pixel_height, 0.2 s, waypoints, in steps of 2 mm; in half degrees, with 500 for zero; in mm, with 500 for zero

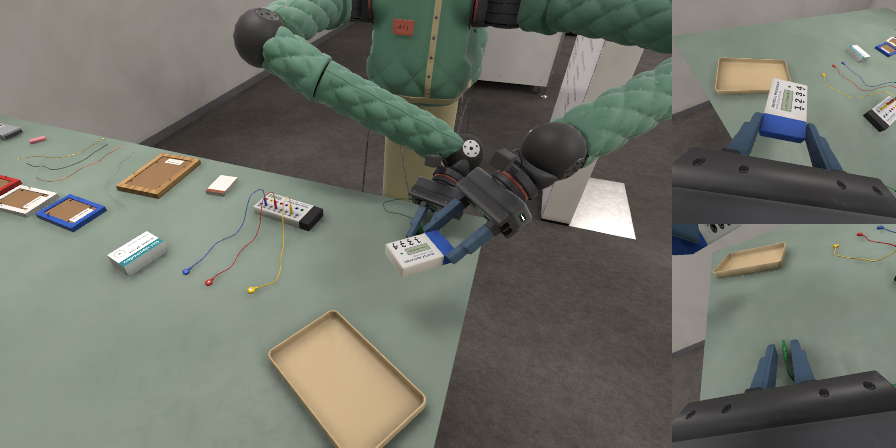R 149 537 625, -52 53 -67, -79 0 61, 20. L 155 421 477, -76 58 -28, -34 0 94, 59. Camera 1352, -2 62 78, 100 3 0

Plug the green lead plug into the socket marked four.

R417236407500500500480 L442240466500500500486
